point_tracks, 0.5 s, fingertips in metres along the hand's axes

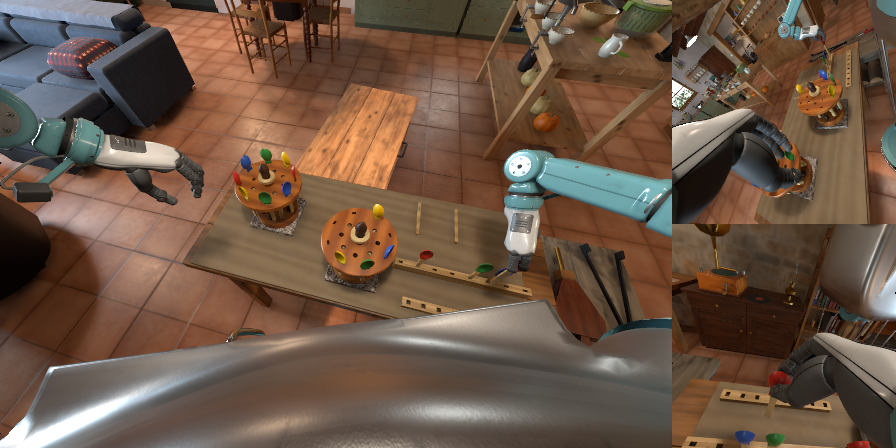R 434 91 550, 40 68 61, -54 72 -44, 6, tips 15 37 124, 21 57 125, 4 59 125. L -296 -57 454, 0 52 85, -86 43 -26, 28, tips 15 -25 125, 22 -68 126, 4 -68 125. Base. Camera 782, 0 -52 -85
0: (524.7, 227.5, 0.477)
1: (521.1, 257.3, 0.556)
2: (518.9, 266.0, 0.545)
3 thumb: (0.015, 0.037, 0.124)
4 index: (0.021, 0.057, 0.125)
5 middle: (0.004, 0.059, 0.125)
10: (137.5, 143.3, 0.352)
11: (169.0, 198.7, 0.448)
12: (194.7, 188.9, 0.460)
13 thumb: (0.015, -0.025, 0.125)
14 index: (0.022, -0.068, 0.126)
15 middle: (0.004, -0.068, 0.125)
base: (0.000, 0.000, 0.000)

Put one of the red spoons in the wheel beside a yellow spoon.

0: (485.0, 204.8, 0.440)
1: (485.3, 245.8, 0.512)
2: (480.8, 251.6, 0.505)
3 thumb: (0.016, 0.050, 0.120)
4 index: (0.020, 0.048, 0.123)
5 middle: (0.005, 0.055, 0.124)
10: (137.4, 143.3, 0.352)
11: (169.0, 198.7, 0.448)
12: (194.7, 188.8, 0.460)
13 thumb: (0.015, -0.024, 0.125)
14 index: (0.021, -0.068, 0.126)
